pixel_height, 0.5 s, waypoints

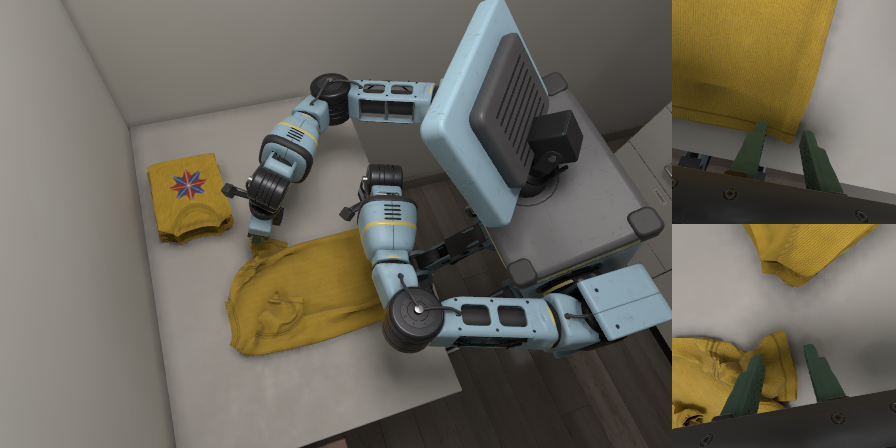R -108 996 474, -18 98 1, 9 1 100, 42. L 169 1001 501, 0 100 -2, -31 2 95, 35. Base. Camera 1053, 7 89 45, 100 -8 0

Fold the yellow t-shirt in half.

R256229050503502500500 L367223046501500501500 B500500500
